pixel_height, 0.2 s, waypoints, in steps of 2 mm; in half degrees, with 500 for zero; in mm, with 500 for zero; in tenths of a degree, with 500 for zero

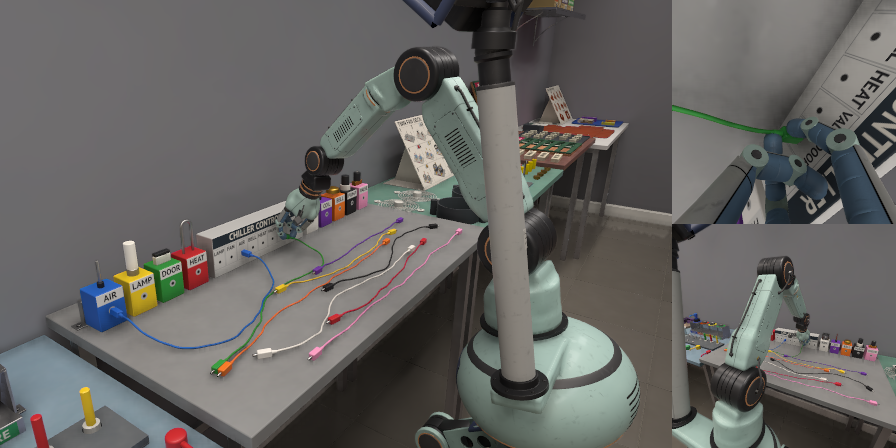R -127 491 1268, -40 88 27, -72 -48 50, 20, tips 0 29 103, 14 4 147, -3 -11 139. Base. Camera 1354, 0 34 94, 100 -1 0

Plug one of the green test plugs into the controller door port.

R291235429500500500483t500500501i483499493m508514501 B500500500
